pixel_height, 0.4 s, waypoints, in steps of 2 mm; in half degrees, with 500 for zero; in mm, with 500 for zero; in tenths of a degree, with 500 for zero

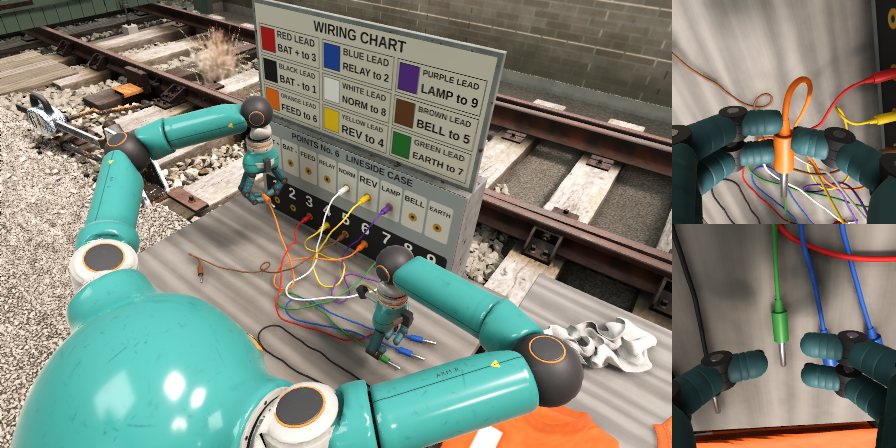R 116 806 615, 1 100 1, 63 -1 77, 21, tips 0 -19 130, 12 18 131, -12 19 130. L -174 678 967, -1 100 -1, 85 1 53, 5, tips 0 12 128, 12 -8 130, -12 -11 131. Base. Camera 1705, 1 62 79, 100 -1 0

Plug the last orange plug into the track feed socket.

R386345450500500500499t500500500i500501500m500500501 L271191523501434500496t500478483i500520487m500522486 B500500500
